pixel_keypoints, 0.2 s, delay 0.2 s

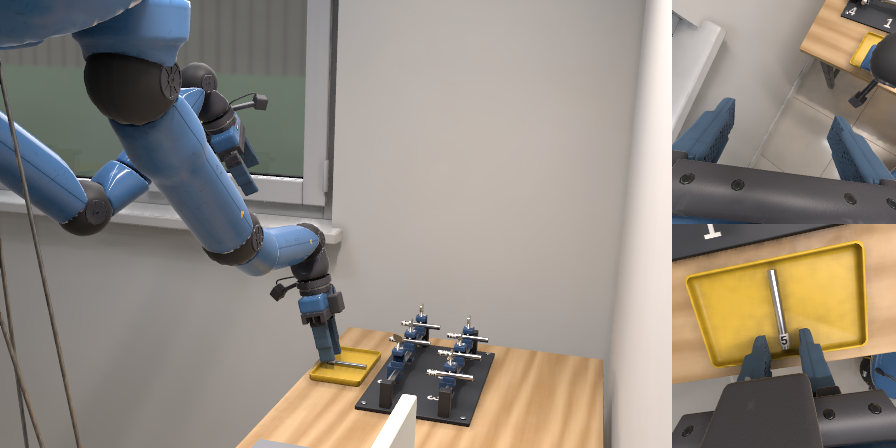R -12 251 1662, 22 97 12, -29 18 -94, 32. L -173 -101 1713, 39 74 55, 5 58 -81, 94. Camera 610, 3 -98 -20

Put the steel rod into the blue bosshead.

R482611501499691501491704501 L387354500
